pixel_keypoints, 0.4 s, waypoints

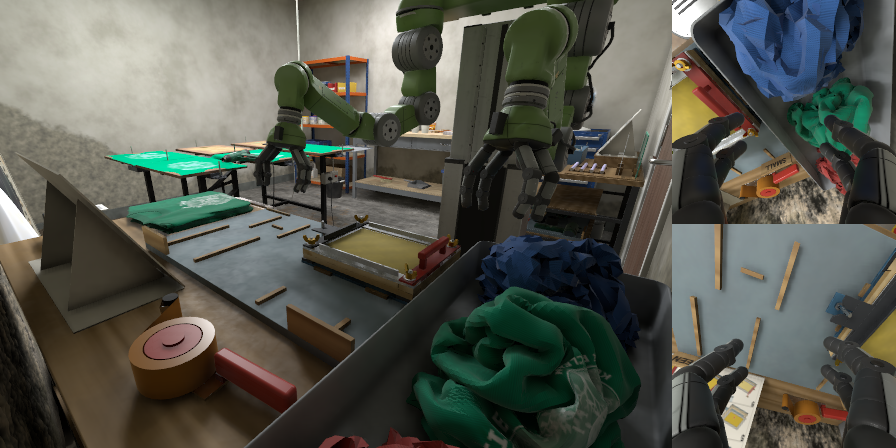R -138 -102 830, -15 98 15, 93 19 -31, 89, tips 18 -53 147, 18 52 147, -18 52 147, -18 -52 147. L 261 -30 521, -16 98 14, 33 19 -93, 89, tips 18 52 147, 18 -53 147, -18 -52 147, -18 52 147. Base. Camera 356, -1 -94 -33

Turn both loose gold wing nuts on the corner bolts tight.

R447366499421432499460443496t500500500i500501500m500501500r500499500 L680357499693478495637464504t500500500i500499500m500499500r500501500 B500500500
